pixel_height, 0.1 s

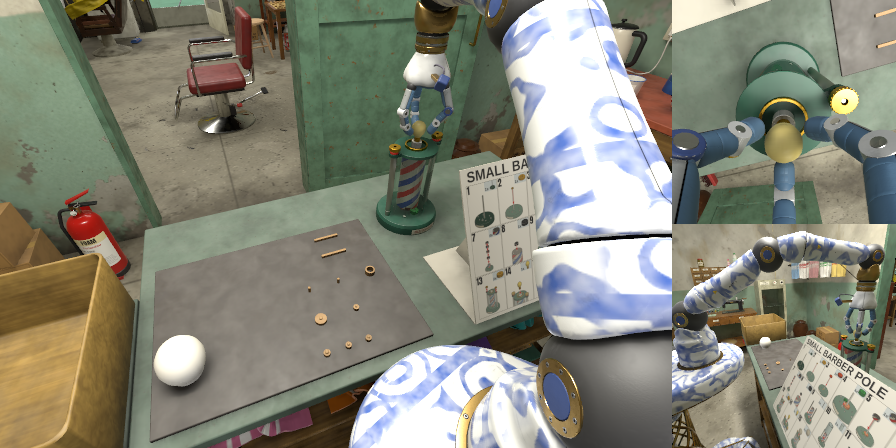R 177 331 694, 0 100 -5, -90 2 43, 36, tips 0 -26 146, 23 14 147, -23 13 147. Base. Camera 589, -1 66 75, 100 1 0

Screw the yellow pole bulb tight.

R418125257500443503501t500500500i500500500m500501500 B500500500
